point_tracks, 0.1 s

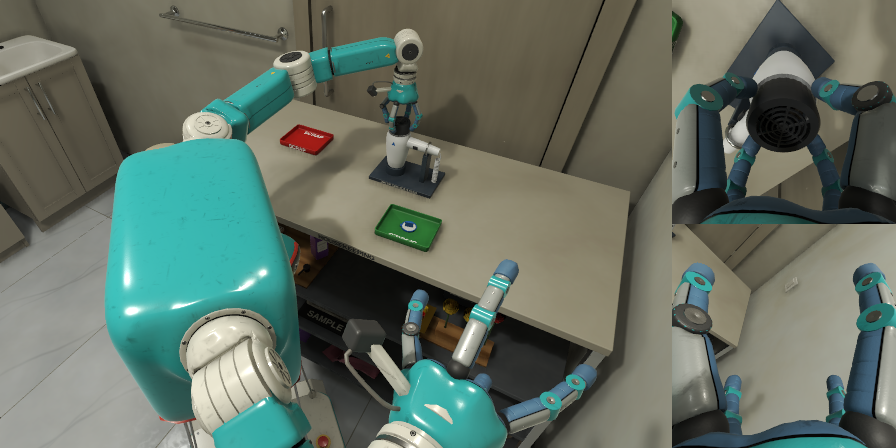R 138 98 372, 62 -49 61, 78 32 -54, 126, tips 0 -73 123, 72 0 123, 0 72 123, -72 0 123. L 181 -286 1202, 1 73 68, -84 -37 40, 62, tips 0 38 122, 37 0 124, 0 -38 124, -38 0 124. Base. Camera 796, -1 -73 -69
0: (424.0, 444.2, 0.299)
1: (418.1, 299.5, 0.412)
2: (582.7, 376.7, 0.332)
3: (0.000, -0.073, 0.123)
4: (0.072, 0.000, 0.123)
5: (0.000, 0.072, 0.123)
6: (-0.072, 0.000, 0.123)
10: (403.2, 81.6, 1.120)
11: (386.0, 118.3, 1.218)
12: (412.0, 126.1, 1.185)
13: (0.000, 0.038, 0.122)
14: (0.037, 0.000, 0.124)
15: (0.000, -0.038, 0.124)
16: (-0.038, 0.000, 0.124)
base: (0.000, 0.000, 0.000)

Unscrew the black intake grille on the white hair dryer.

0: (424.2, 444.1, 0.299)
1: (418.2, 299.4, 0.412)
2: (582.9, 376.6, 0.332)
10: (403.3, 82.3, 1.120)
11: (389.8, 116.0, 1.230)
12: (408.4, 129.7, 1.174)
13: (0.000, 0.040, 0.123)
14: (0.041, 0.000, 0.123)
15: (0.000, -0.042, 0.123)
16: (-0.041, 0.000, 0.123)
